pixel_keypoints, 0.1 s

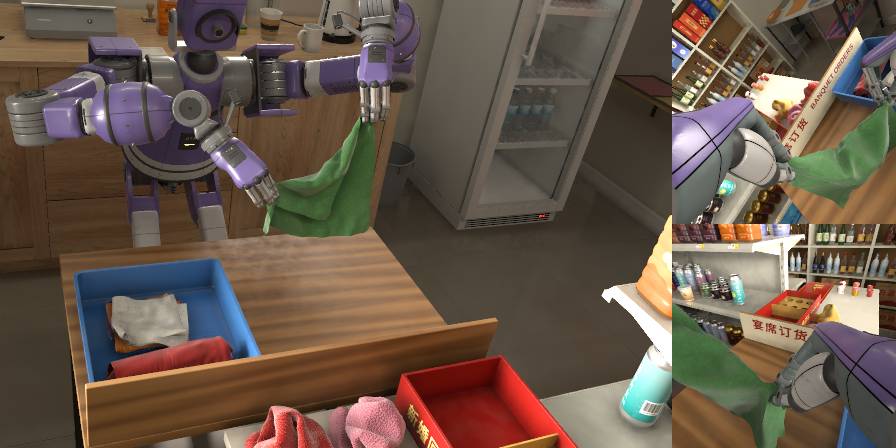R -128 -58 1363, 37 59 72, 55 48 -68, 0, tips 14 40 125, 21 51 126, 4 50 127, -13 47 121. L 64 -212 1368, -1 86 51, 3 -51 86, 0, tips 14 -40 125, 20 -51 126, 4 -46 125, -12 -47 121. Base. Camera 927, 16 -84 -52

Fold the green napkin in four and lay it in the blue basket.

R405413505436461507442470503t503520492i499487495m501492496r500500500 L526243492527331491527336491t503480492i499512495m500504498r500500500 B500500500
